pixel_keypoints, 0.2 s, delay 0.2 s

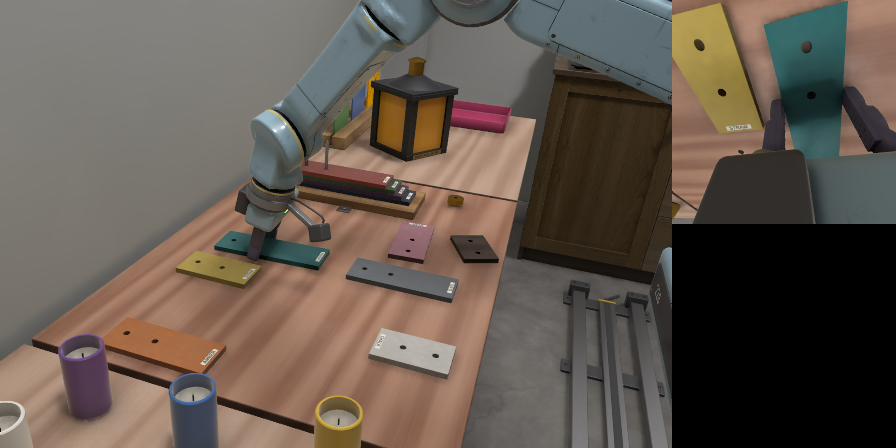R -121 40 916, -28 83 49, 29 -41 86, 56. Base. Camera 459, 5 -90 -44

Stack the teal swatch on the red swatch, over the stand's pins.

R438381473409504476429475473 B500500500
